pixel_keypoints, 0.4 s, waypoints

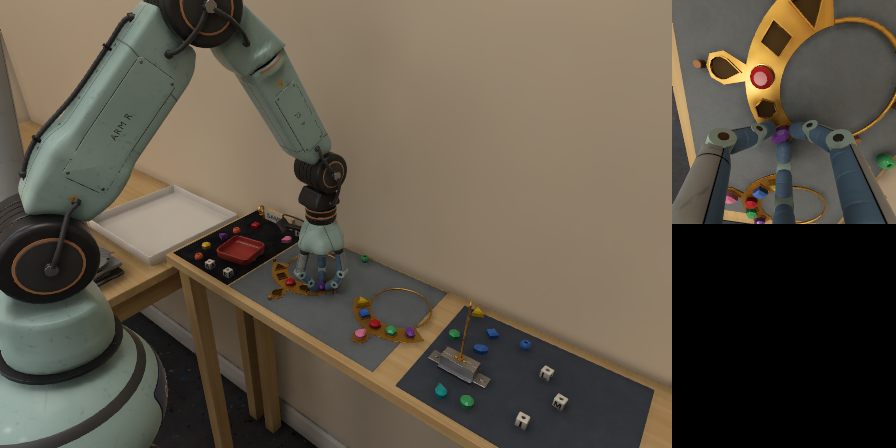R -29 121 967, 0 88 47, 84 -25 48, 17, tips 0 -19 146, 13 8 145, -13 8 146. Camera 608, 0 -86 -50

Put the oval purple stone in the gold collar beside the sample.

R484506497477587495494577498t500500501i501500501m500500500
